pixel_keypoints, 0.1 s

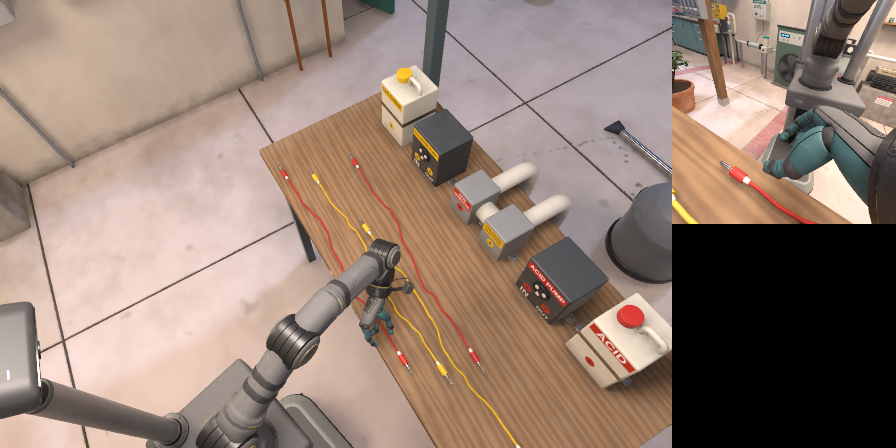R 116 282 1156, 43 79 44, -80 56 -23, 22, tips 12 15 105, 13 63 105, 6 37 63. Base. Camera 2106, -10 -50 -86

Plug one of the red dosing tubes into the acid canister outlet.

R526615501553657502538676500t500500500i501500500m500500500 B551517461
